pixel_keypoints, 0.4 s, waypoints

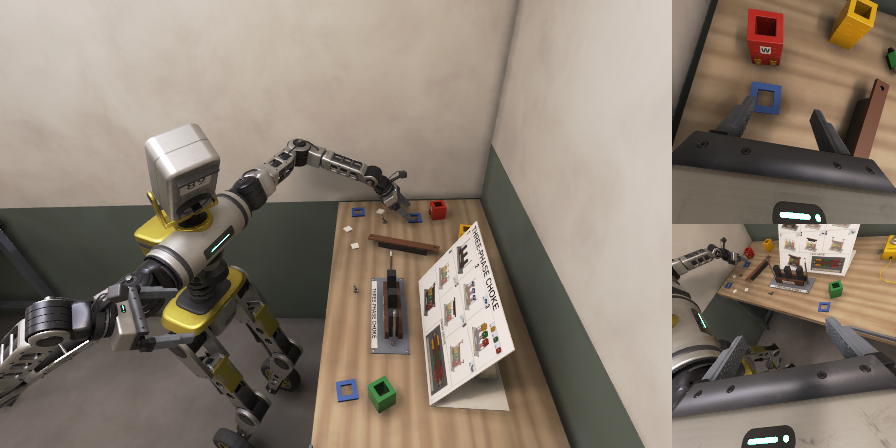R -313 180 762, 70 11 71, 52 60 -61, 110. L 279 -52 1495, 69 60 40, -9 63 -77, 78. Base. Camera 988, -8 -77 -63

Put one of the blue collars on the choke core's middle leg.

R276640500 L557453522578490525574469524
